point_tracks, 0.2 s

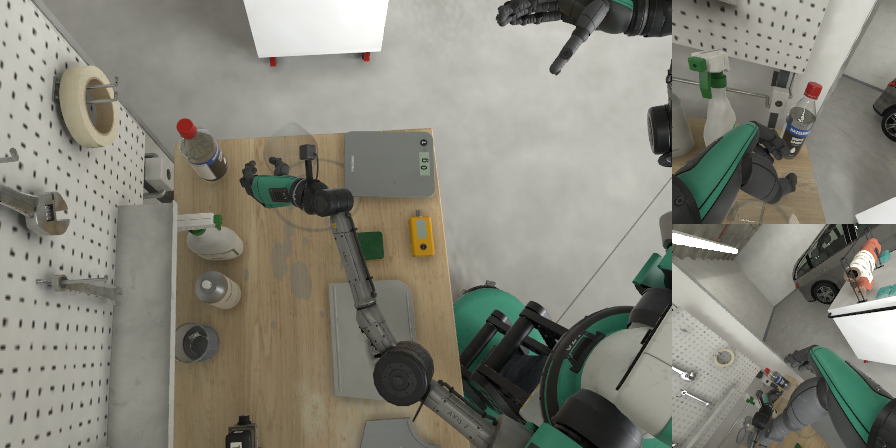R 284 -271 719, -81 58 11, -53 -80 29, 96, tips 15 -12 123, 21 106 124, 4 106 125, -13 107 122, -28 104 102. L -154 -128 1051, -24 -55 80, 95 -30 7, 28, tips 15 -27 123, 21 -69 125, 4 -72 125, -12 -71 122, -28 -73 109. Camera 2047, 0 -24 -97
0: (601.9, -14.9, 0.705)
1: (556.3, 65.1, 0.702)
2: (505.1, 10.2, 0.735)
3: (0.015, -0.012, 0.123)
4: (0.021, 0.106, 0.124)
5: (0.004, 0.106, 0.125)
6: (-0.013, 0.107, 0.122)
7: (-0.028, 0.104, 0.102)
10: (270.1, 191.3, 0.955)
11: (273.5, 159.7, 1.053)
12: (251.9, 166.4, 1.049)
13: (0.015, -0.027, 0.123)
14: (0.021, -0.069, 0.125)
15: (0.004, -0.072, 0.125)
16: (-0.012, -0.071, 0.122)
17: (-0.028, -0.073, 0.109)

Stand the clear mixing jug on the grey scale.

0: (601.9, -14.9, 0.705)
1: (556.4, 65.2, 0.702)
2: (505.2, 10.2, 0.735)
10: (270.5, 191.4, 0.971)
11: (275.0, 159.9, 1.069)
12: (251.3, 167.2, 1.065)
13: (0.015, -0.023, 0.125)
14: (0.021, -0.071, 0.126)
15: (0.004, -0.071, 0.125)
16: (-0.012, -0.072, 0.122)
17: (-0.027, -0.074, 0.109)
